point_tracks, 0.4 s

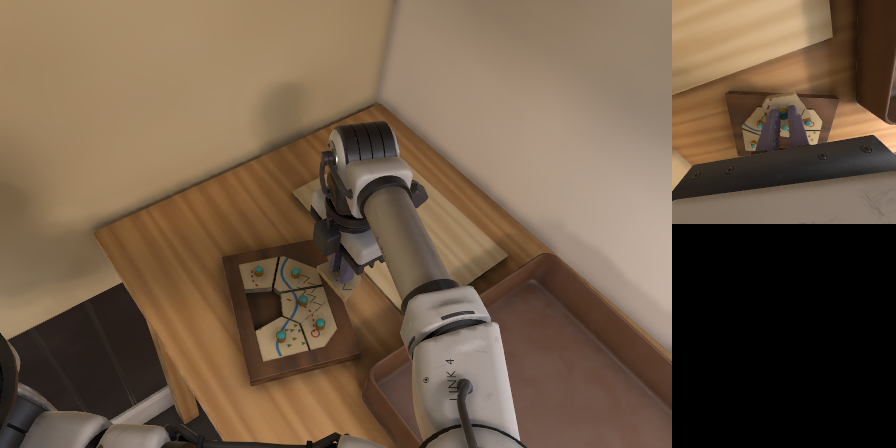R 8 62 777, -9 62 78, 55 69 -48, 13. Base. Camera 1530, 10 -62 -78
0: (350.8, 213.2, 0.684)
1: (334.3, 259.1, 0.785)
2: (347.4, 276.3, 0.770)
base: (0.000, 0.000, 0.000)

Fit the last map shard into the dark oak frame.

0: (277.4, 226.8, 0.668)
1: (273.6, 275.1, 0.767)
2: (277.2, 287.2, 0.755)
